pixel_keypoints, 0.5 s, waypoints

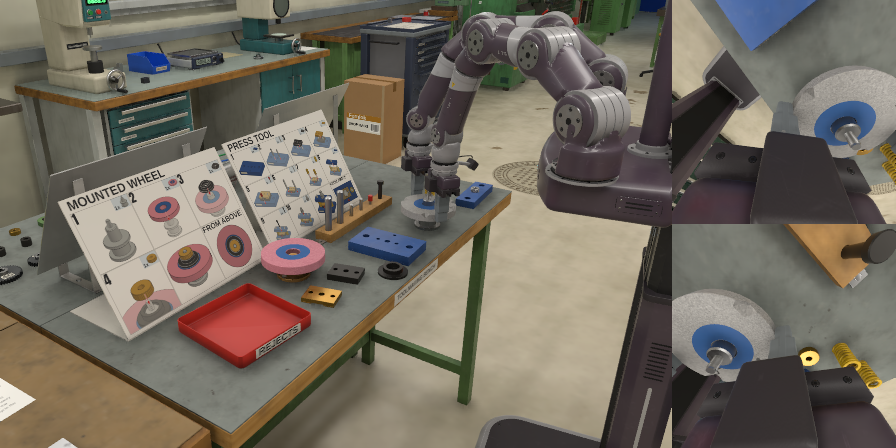R 231 -85 1748, 0 91 41, -27 -40 88, 0. L 275 -19 1601, 1 91 41, -27 -39 88, 0. Base. Camera 711, 0 -91 -42

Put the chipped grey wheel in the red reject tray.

R582396496582458494578453498 L605421504601484504604488504 B500500500
